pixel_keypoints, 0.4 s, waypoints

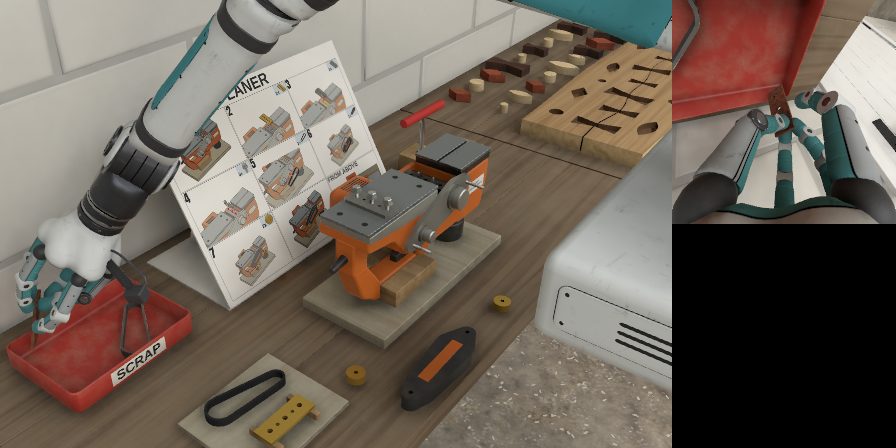R -379 100 948, -61 71 36, -78 -48 -39, 4, tips 0 -3 143, 33 -10 149, 8 11 149, -7 12 149, -29 -9 147. Base. Camera 698, 0 -84 -54

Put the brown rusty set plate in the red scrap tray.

R257543515219643513205633515t500506496i500500500m498495498r502495498l500500500 B500500500
